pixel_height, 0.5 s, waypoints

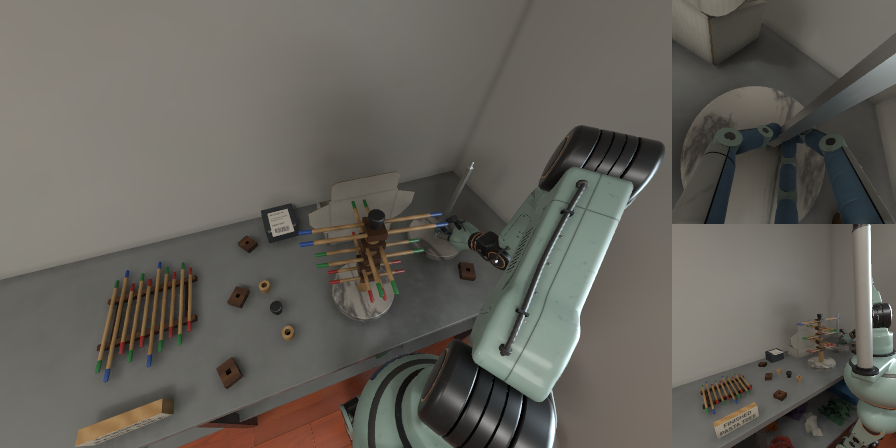R 378 698 561, -32 54 78, 92 0 38, 6, tips 0 -12 144, 5 10 146, -5 10 145. Base. Head -22 50. Camera 766, 0 77 64, 100 0 0

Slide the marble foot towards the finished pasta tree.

R440227068500500500524t500524484i470476470m529476470 B500500500
